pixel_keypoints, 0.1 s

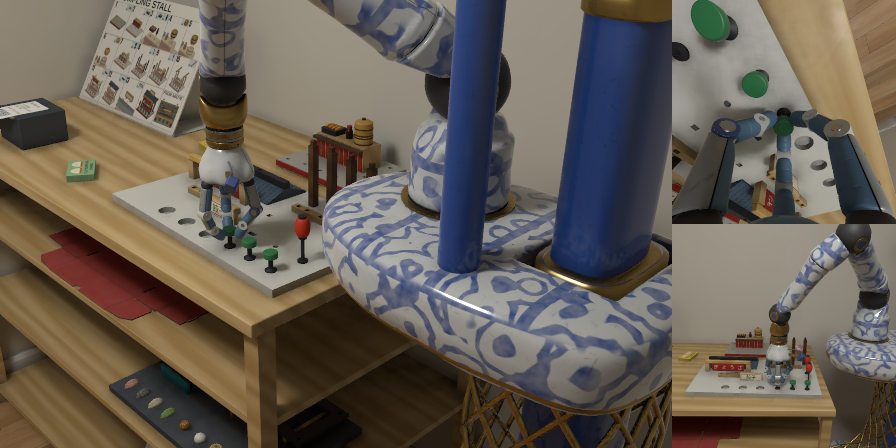R -177 7 1374, -1 90 43, -95 -14 27, 18, tips 0 -17 147, 14 8 147, -15 9 147. Base. Camera 647, 1 -90 -43

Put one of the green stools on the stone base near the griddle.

R390405500400507501386504499t500508497i490494494m511494495
